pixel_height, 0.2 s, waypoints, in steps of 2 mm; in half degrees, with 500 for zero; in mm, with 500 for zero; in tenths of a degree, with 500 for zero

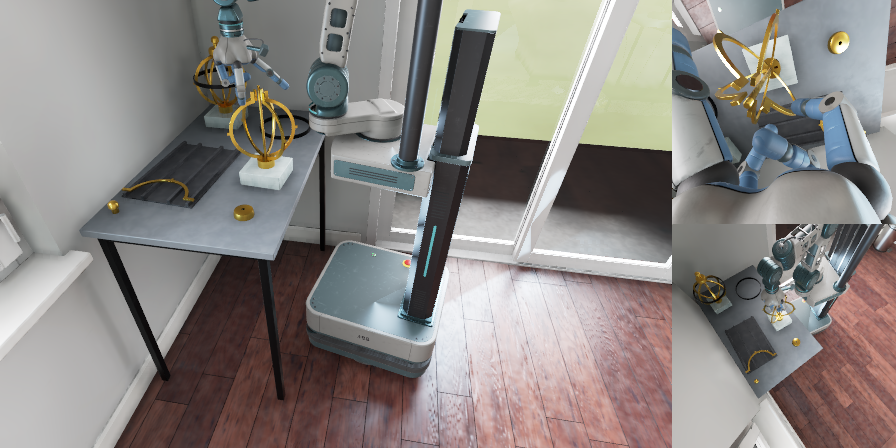R -259 423 1106, 0 100 0, -96 0 -28, 84, tips 0 -126 136, 27 0 157, 0 -23 99, -26 0 157. Base. Camera 1457, 1 62 78, 100 -2 0

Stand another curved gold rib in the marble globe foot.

R240101508500500500500i501500499m500500501r499500499 B500500500
